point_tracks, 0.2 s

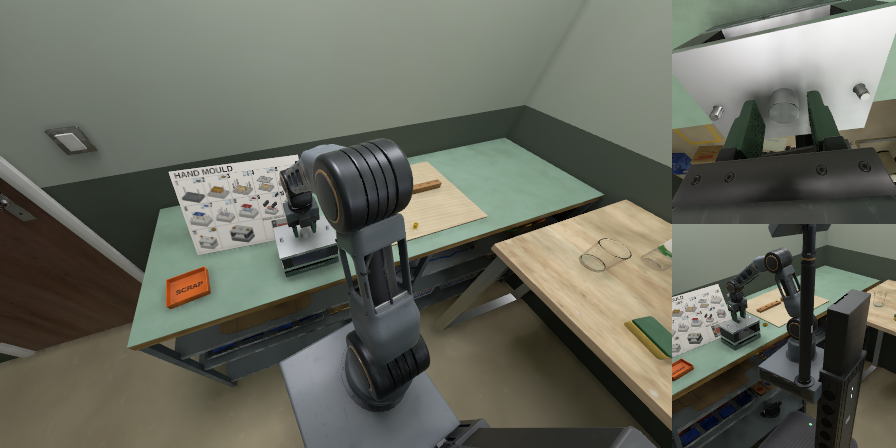R -102 15 724, 0 68 74, 94 -25 22, 46. Base. Head -28 48. Camera 696, 0 -67 -74
0: (298.8, 199.5, 0.636)
1: (293.1, 230.3, 0.717)
2: (313.2, 225.2, 0.732)
base: (0.000, 0.000, 0.000)
head: (-0.489, 0.836)

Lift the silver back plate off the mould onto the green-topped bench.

0: (299.3, 202.8, 0.645)
1: (293.6, 232.8, 0.726)
2: (313.5, 227.7, 0.741)
